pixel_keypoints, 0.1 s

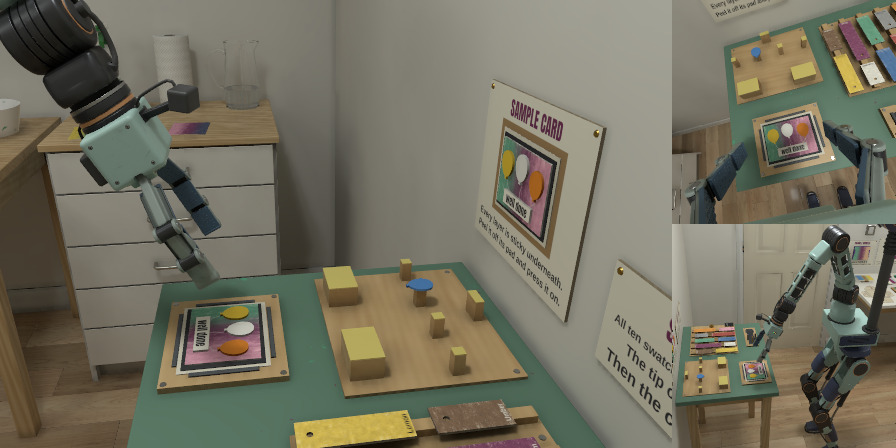R -150 30 674, 45 77 44, 17 41 -89, 123. Camera 428, 1 -91 -41

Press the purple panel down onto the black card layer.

R312429510374520488371585534
